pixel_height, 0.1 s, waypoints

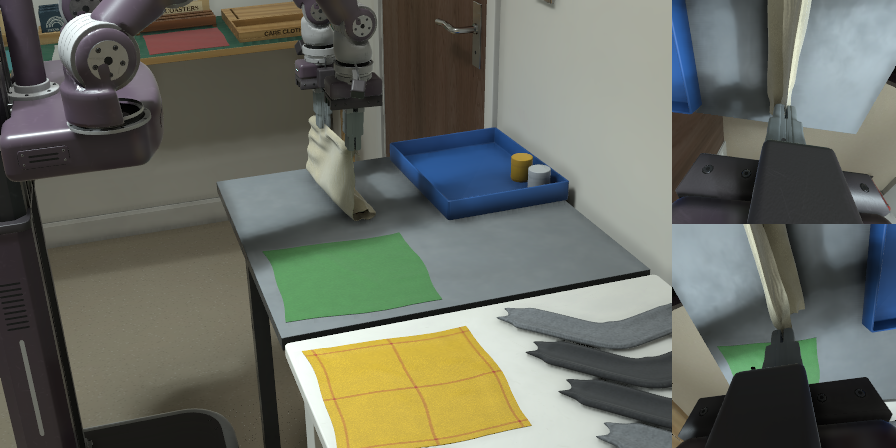R 2 613 1616, -5 100 3, 97 4 26, 2. L -55 627 1778, -2 100 -4, -96 -3 -26, 2. Base. Camera 766, -2 43 90, 100 5 0

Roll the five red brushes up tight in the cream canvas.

R354139157500500500498 L324117144499501501498 B500500500
